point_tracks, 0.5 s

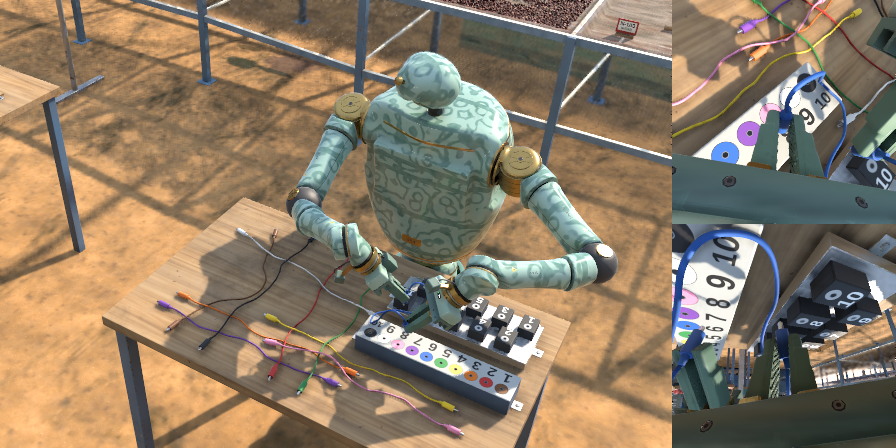R 157 167 1818, 65 61 46, -9 -53 84, 11. L 169 228 1749, -70 56 44, -10 -69 72, 12. Base. Camera 1341, 4 -79 -61
0: (369.7, 263.8, 1.763)
1: (402.6, 297.7, 1.805)
2: (400.4, 289.7, 1.831)
10: (449.9, 295.8, 1.696)
11: (408.3, 317.8, 1.760)
12: (410.6, 328.6, 1.737)
base: (0.000, 0.000, 0.000)

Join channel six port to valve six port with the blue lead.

0: (369.2, 263.9, 1.763)
1: (401.8, 296.3, 1.809)
2: (400.4, 291.1, 1.827)
10: (449.5, 295.8, 1.696)
11: (408.4, 319.8, 1.756)
12: (409.8, 326.7, 1.741)
base: (-0.012, 0.040, 0.025)
